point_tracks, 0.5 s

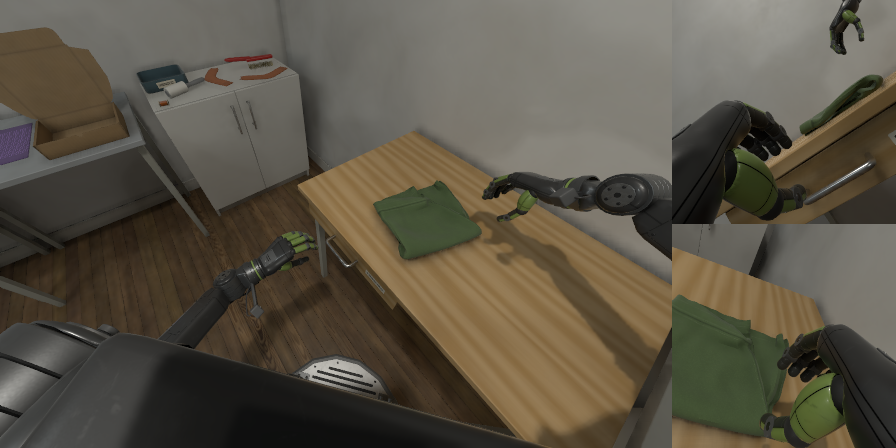R 397 -44 583, -21 48 85, -20 -87 44, 50, tips 15 14 124, 21 79 125, 4 79 125, -13 80 122, -27 81 110. L -78 84 684, 70 -3 72, -47 73 49, 41, tips 15 -19 124, 21 -75 125, 4 -75 125, -12 -76 122, -28 -77 109. Base. Head 13 53. Camera 1374, 0 -61 -80
0: (540.4, 173.5, 0.481)
1: (501.5, 217.3, 0.568)
2: (487.5, 193.7, 0.599)
3: (0.015, 0.014, 0.124)
4: (0.021, 0.079, 0.125)
5: (0.004, 0.079, 0.125)
6: (-0.013, 0.080, 0.122)
7: (-0.027, 0.081, 0.110)
10: (271.4, 257.4, 0.598)
11: (303.9, 258.6, 0.699)
12: (312.5, 244.6, 0.669)
13: (0.015, -0.019, 0.124)
14: (0.021, -0.075, 0.125)
15: (0.004, -0.075, 0.125)
16: (-0.012, -0.076, 0.122)
17: (-0.028, -0.077, 0.109)
base: (0.000, 0.000, 0.000)
head: (0.222, 0.919)

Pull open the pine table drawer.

0: (540.6, 173.4, 0.481)
1: (501.7, 217.3, 0.568)
2: (487.6, 193.7, 0.599)
4: (0.021, 0.078, 0.125)
6: (-0.012, 0.079, 0.122)
10: (288.4, 269.6, 0.621)
11: (318.6, 265.9, 0.720)
12: (326.1, 252.5, 0.688)
14: (0.021, -0.074, 0.125)
15: (0.004, -0.074, 0.125)
16: (-0.012, -0.075, 0.122)
17: (-0.027, -0.078, 0.109)
